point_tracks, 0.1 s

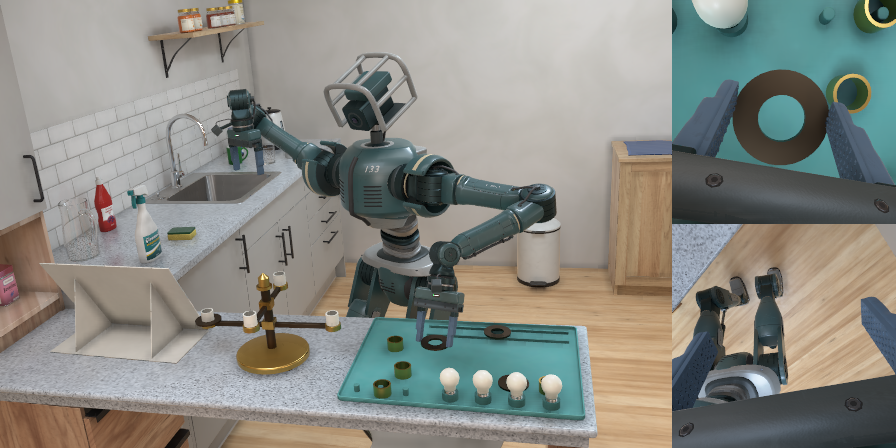R -268 -170 2106, 9 94 32, -69 -17 70, 110. L 239 279 1672, -12 99 -4, -87 -9 49, 67. Base. Camera 920, -9 -94 -32
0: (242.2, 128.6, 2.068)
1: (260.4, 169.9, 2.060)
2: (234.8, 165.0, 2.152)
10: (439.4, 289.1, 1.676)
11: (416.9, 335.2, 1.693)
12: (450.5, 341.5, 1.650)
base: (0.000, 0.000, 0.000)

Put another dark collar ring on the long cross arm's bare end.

0: (242.1, 128.7, 2.068)
1: (260.3, 170.1, 2.060)
2: (234.6, 165.2, 2.151)
10: (417.3, 271.8, 1.687)
11: (396.0, 317.3, 1.706)
12: (424.2, 323.6, 1.663)
